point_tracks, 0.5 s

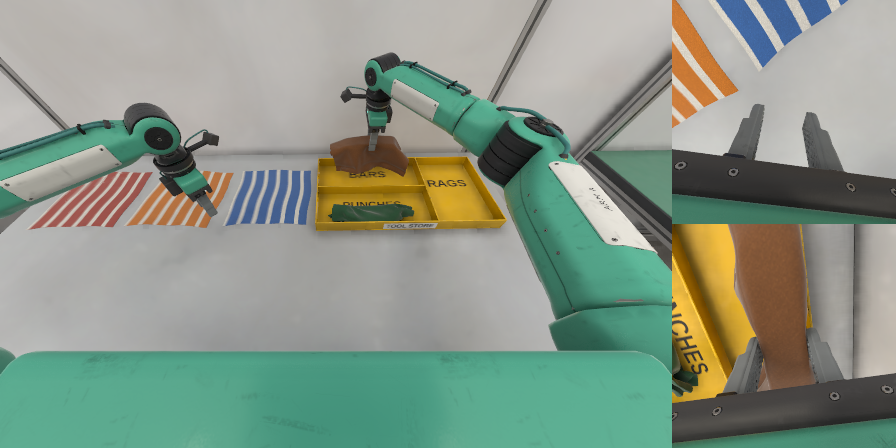R 116 -272 741, -1 53 85, -2 -85 53, 43. L -329 -45 570, 1 61 80, 72 55 -42, 39. Base. Head 0 52. Camera 1355, 0 -61 -79
0: (376.1, 105.5, 0.639)
1: (371.2, 147.2, 0.724)
2: (369.2, 134.7, 0.757)
10: (179.6, 167.5, 0.475)
11: (211.6, 211.4, 0.558)
12: (200.4, 199.5, 0.583)
base: (0.000, 0.000, 0.000)
head: (0.000, 0.906)

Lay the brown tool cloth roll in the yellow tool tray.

0: (375.0, 112.8, 0.657)
1: (370.1, 151.5, 0.746)
2: (368.6, 141.0, 0.774)
10: (179.5, 167.5, 0.475)
11: (211.6, 211.5, 0.558)
12: (200.3, 199.5, 0.583)
head: (0.001, 0.906)
